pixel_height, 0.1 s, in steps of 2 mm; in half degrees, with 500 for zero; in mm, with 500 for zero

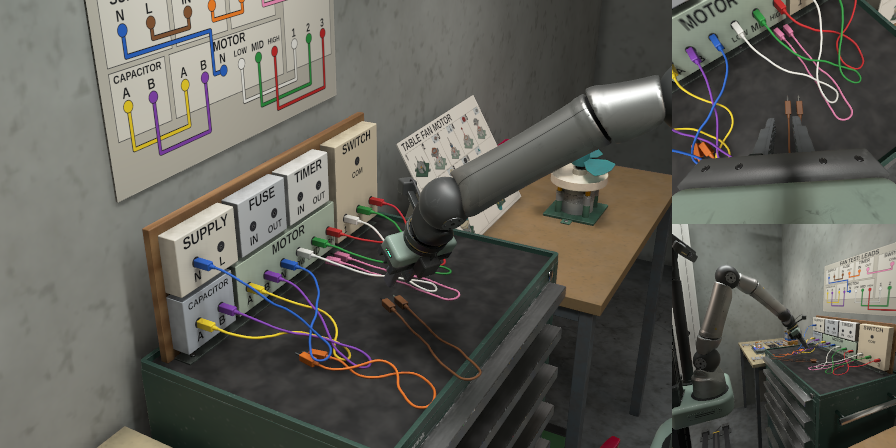R 84 680 1213, -27 82 51, 88 0 47, 24. Camera 1732, -1 43 90, 100 3 0

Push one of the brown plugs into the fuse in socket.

R397288513500501500504
